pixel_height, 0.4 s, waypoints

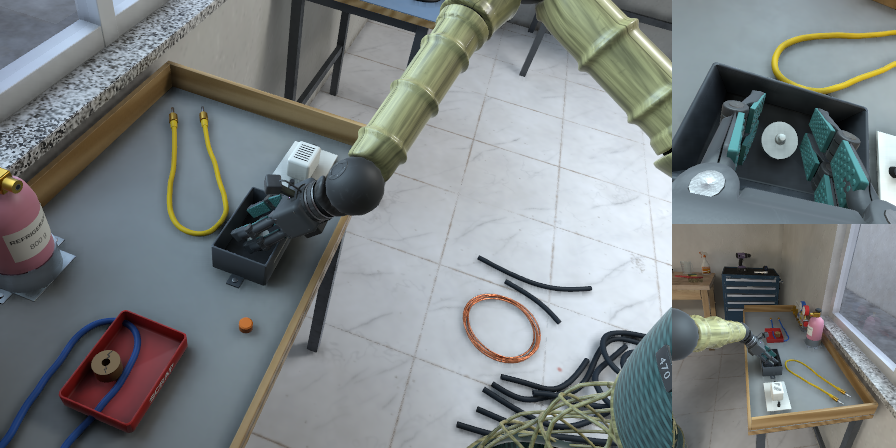R -45 706 624, -64 74 22, 33 0 94, 51. Camera 750, 10 73 67, 99 -14 0

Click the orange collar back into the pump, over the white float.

R254207102500500500504
